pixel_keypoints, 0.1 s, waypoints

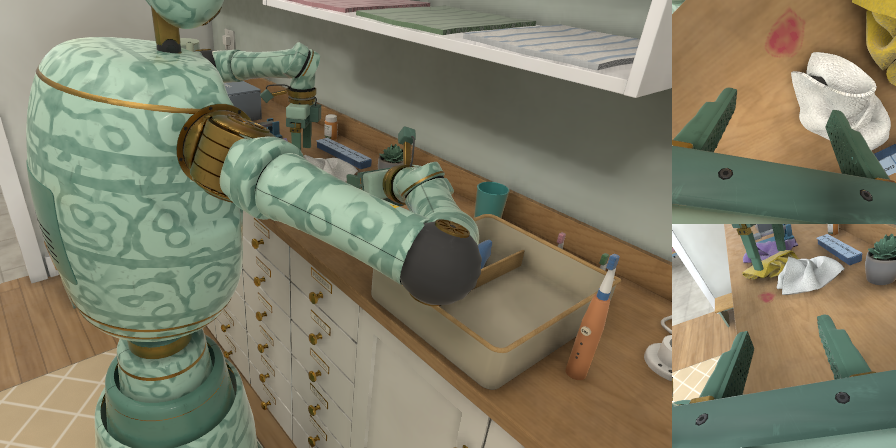R 62 -93 1034, -40 -17 90, 91 -18 36, 59. L -84 -186 1293, -3 88 48, 21 -47 86, 82. Base. Camera 600, 3 -87 -49

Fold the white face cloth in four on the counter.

R560438500 L466321505474381505459402507 B500500500
